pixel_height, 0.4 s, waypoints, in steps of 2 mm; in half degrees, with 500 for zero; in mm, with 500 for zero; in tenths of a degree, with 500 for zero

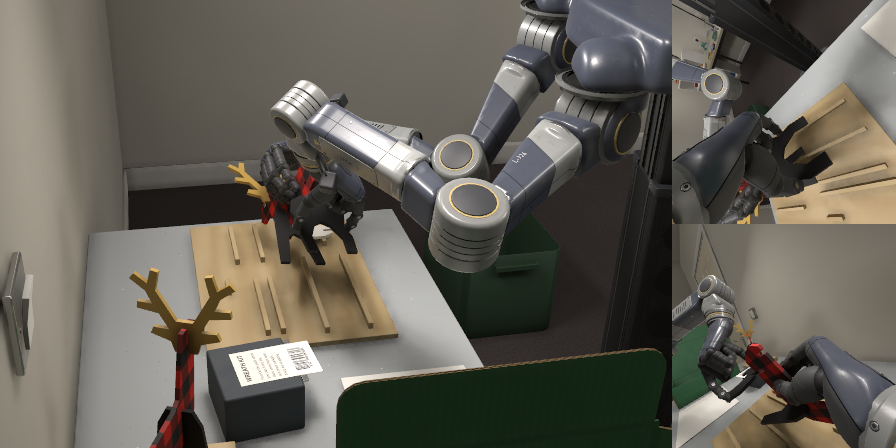R -57 658 1404, 26 37 -89, -81 -42 -41, 0, tips 15 38 124, 21 54 125, 4 52 126, -12 48 122, -27 46 108. L -11 668 1290, -35 90 24, -89 -24 -39, 50, tips 16 -3 125, 15 -91 126, 6 -45 63, -10 -43 56, -22 -42 51. Base. Camera 1662, 1 46 89, 100 -1 0

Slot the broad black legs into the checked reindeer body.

R296187502500500500500t501527488i499482492m501493496r500496498l500499500 L319213502501505500485t501473498i501526498m500500500r500500500l500500500 B500500500
